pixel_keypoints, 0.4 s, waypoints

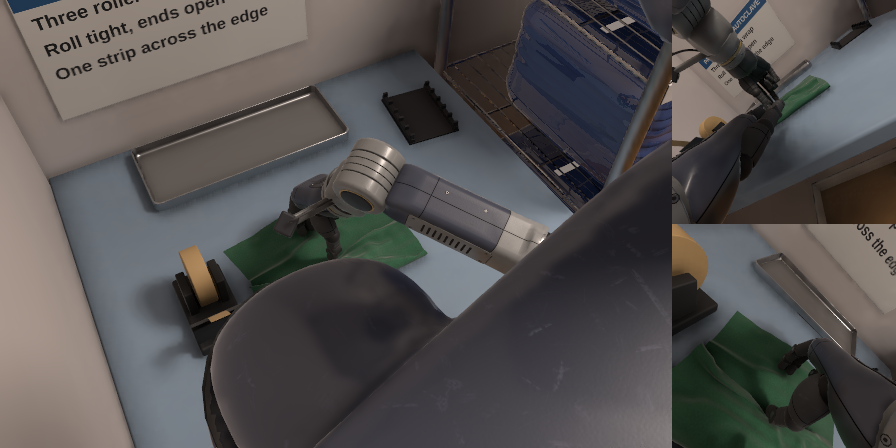R -25 23 976, 6 66 75, -57 -59 57, 52, tips 15 14 124, 24 80 126, 6 80 126, -10 40 66, -21 39 59. L 69 157 916, -20 28 94, 50 85 -15, 29, tips 55 -104 74, 27 -144 97, 5 -153 102, -18 -145 97, -40 -123 85. Base. Camera 1643, -3 -62 -78

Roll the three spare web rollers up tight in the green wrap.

R475435501497546499469499502t500500500i500500499m500501500r500500500l501500500 L570658522552696520536654519t500501500i500500500m500500500r500500500l500501501 B499500500
